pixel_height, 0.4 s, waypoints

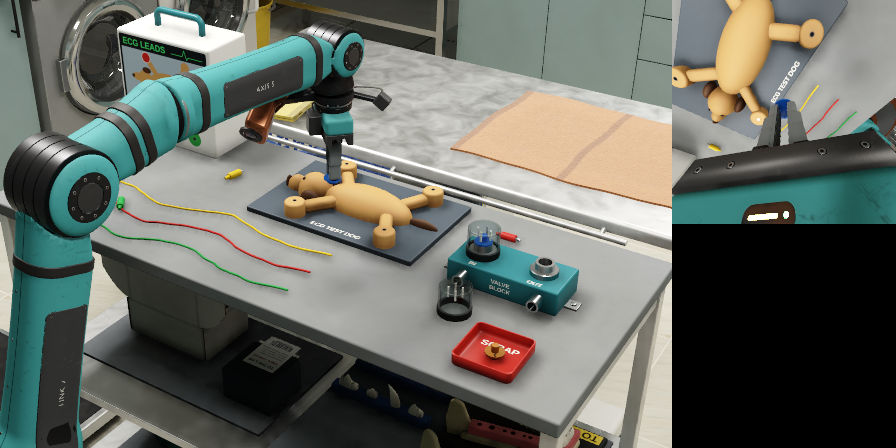R -11 853 1634, 0 100 0, 20 0 -98, 11. Camera 988, 0 51 86, 100 1 0

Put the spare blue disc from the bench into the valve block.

R419188141499501499497
